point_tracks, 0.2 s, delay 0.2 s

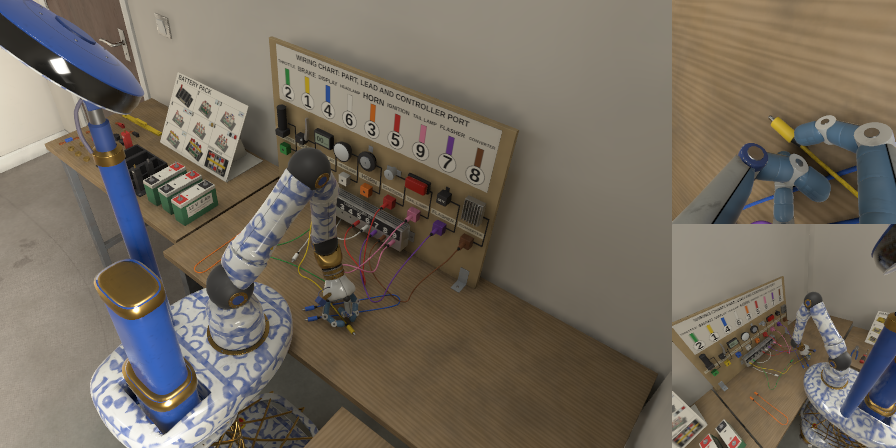R 37 285 1516, 28 94 20, -43 -7 90, 28, tips 0 28 101, 16 10 133, -17 9 132. Base. Camera 1236, 1 -75 -66
0: (336.6, 284.7, 1.492)
1: (352.2, 325.6, 1.494)
2: (344.4, 321.5, 1.538)
3: (0.000, 0.028, 0.101)
4: (0.016, 0.010, 0.133)
5: (-0.017, 0.009, 0.132)
base: (0.000, 0.000, 0.000)

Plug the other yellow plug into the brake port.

0: (336.5, 287.6, 1.499)
1: (352.0, 328.3, 1.502)
2: (344.3, 324.2, 1.545)
3: (0.000, 0.028, 0.102)
4: (0.017, 0.009, 0.132)
5: (-0.017, 0.010, 0.132)
